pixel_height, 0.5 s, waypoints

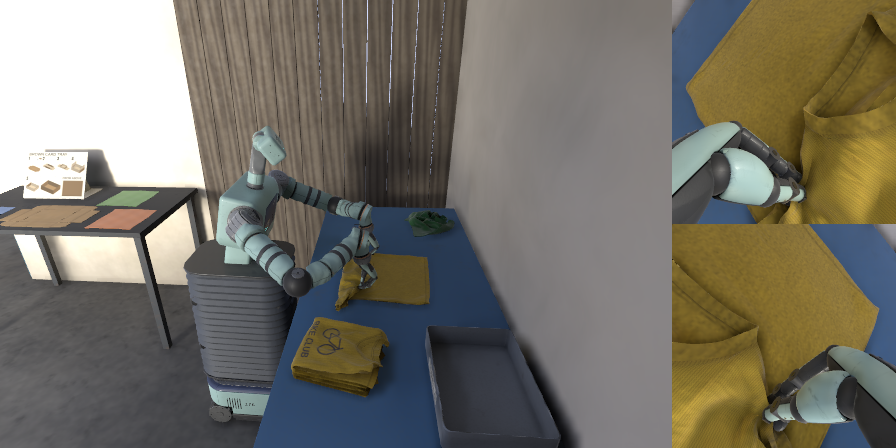R 81 825 1222, -41 91 8, 89 42 -18, 0, tips 14 36 105, 19 46 106, 4 34 103. L 109 825 1448, -41 91 9, -89 -42 18, 0, tips 13 -34 106, 18 -44 106, 3 -36 105. Base. Camera 848, -1 42 91, 100 2 0

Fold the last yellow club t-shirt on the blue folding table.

R361285024t505541475i497473485m501492494 L364255023500500500501t505460476i496527485m502511493 B500501500
